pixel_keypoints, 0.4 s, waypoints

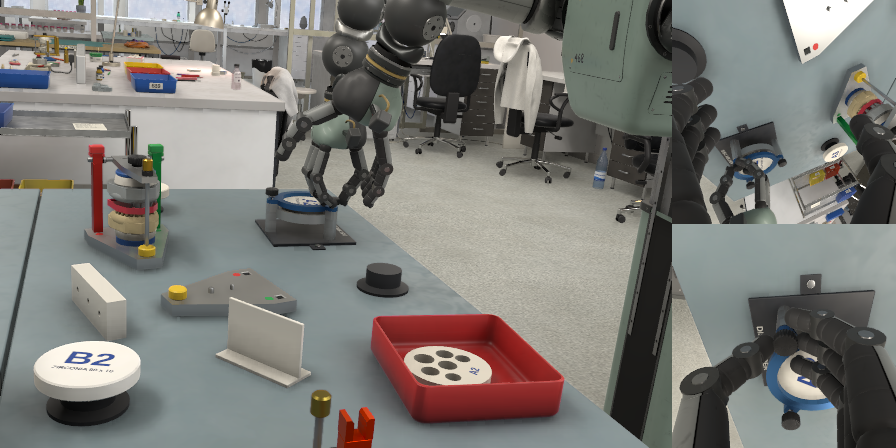R -3 -47 1261, -8 96 27, -94 1 -33, 16, tips 0 -16 144, 23 10 145, 0 17 147, -23 12 145. L -9 -73 1012, -46 79 40, -89 -39 -25, 112, tips 0 66 145, 23 -64 147, 0 -64 147, -23 -64 146. Base. Camera 1241, 8 -96 -27

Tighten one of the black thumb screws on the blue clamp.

R502352500502457497490456504t500509497i500500500m500491497r500499500 L534305500447387500535448501t500500500i500500500m500499500r500500500 B500500500
